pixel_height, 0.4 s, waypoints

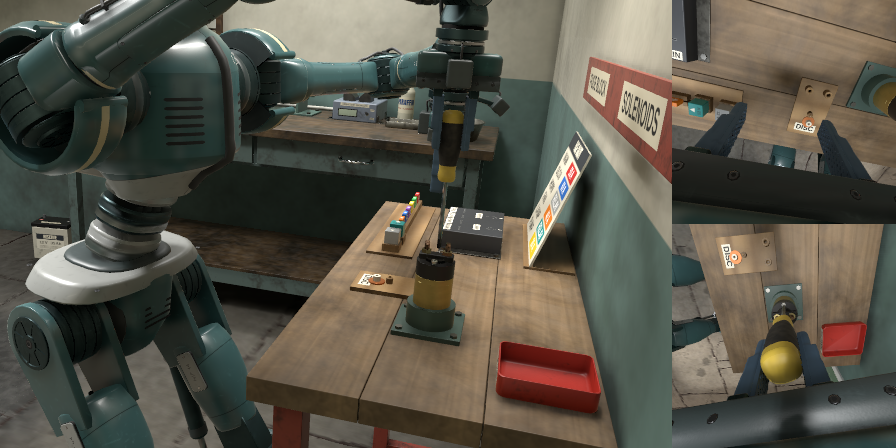R 170 148 903, 1 100 1, 99 0 -12, 29. L 193 246 1084, -1 100 1, -26 1 -97, 78. Base. Camera 428, 2 30 96, 100 -6 0

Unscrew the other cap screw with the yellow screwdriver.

R449147270500488499471 L439179182 B500500500
